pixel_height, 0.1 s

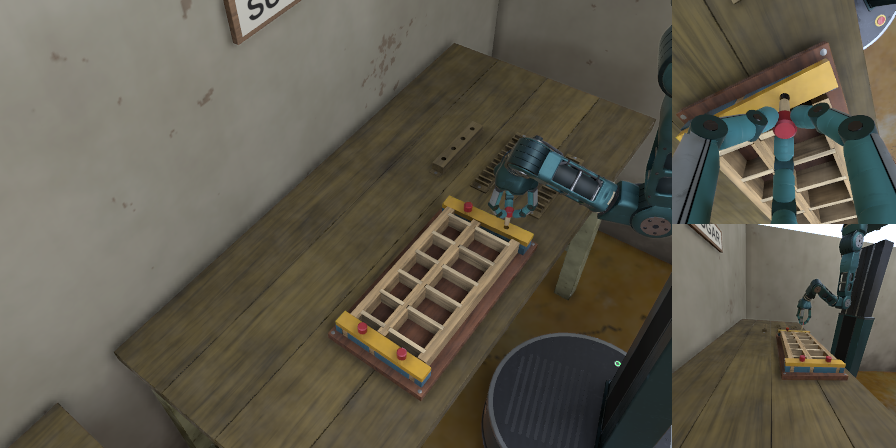R 312 1139 972, 0 100 -1, -7 -1 -100, 15, tips 0 -14 152, 13 8 152, -15 8 152. Base. Camera 1260, -6 77 64, 100 7 0

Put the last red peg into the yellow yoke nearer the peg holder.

R508210116500500500486t500516492i479488487m521488487 B500500500
